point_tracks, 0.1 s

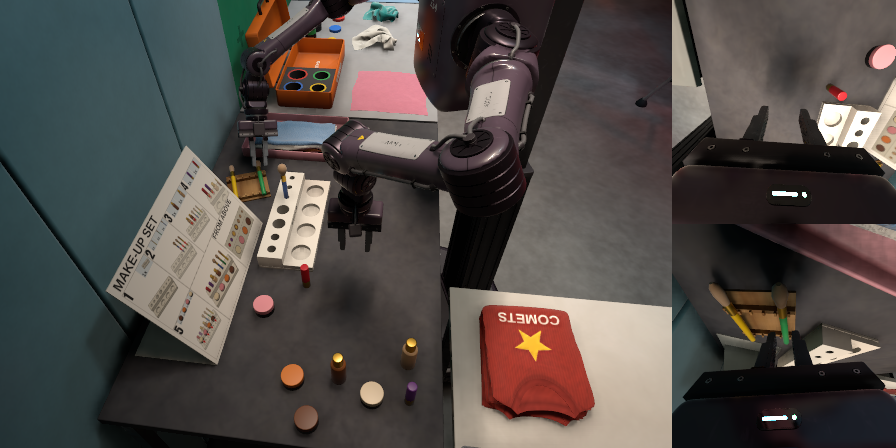R -226 -183 1387, 3 98 20, 96 -9 27, 22. L 43 45 1038, 3 67 74, -99 -7 10, 44. Base. Camera 963, -3 -67 -74
0: (256.0, 119.6, 1.363)
1: (251.6, 161.4, 1.382)
2: (265.7, 160.7, 1.393)
10: (354.5, 205.6, 0.949)
11: (339.9, 242.4, 1.041)
12: (368.7, 244.6, 1.035)
base: (0.000, 0.000, 0.000)

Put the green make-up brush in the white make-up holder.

0: (256.2, 123.9, 1.366)
1: (251.7, 165.6, 1.384)
2: (265.8, 164.9, 1.395)
10: (354.5, 205.6, 0.949)
11: (340.0, 242.4, 1.041)
12: (368.7, 244.6, 1.035)
